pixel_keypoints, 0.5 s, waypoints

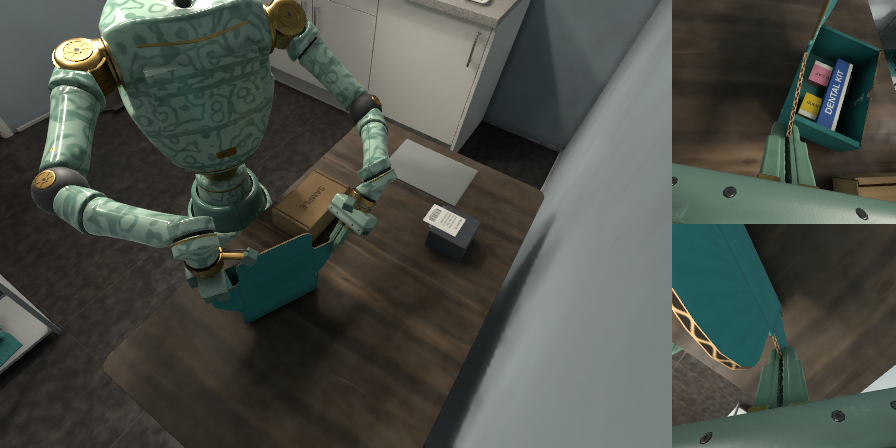R -244 151 850, 2 61 79, 34 74 -58, 2. L -9 56 971, -51 81 28, -69 -58 43, 2. Base. Camera 945, 4 -61 -79

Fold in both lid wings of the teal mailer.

R376533536392579523388587527 L481451529476522508482523517 B500500500
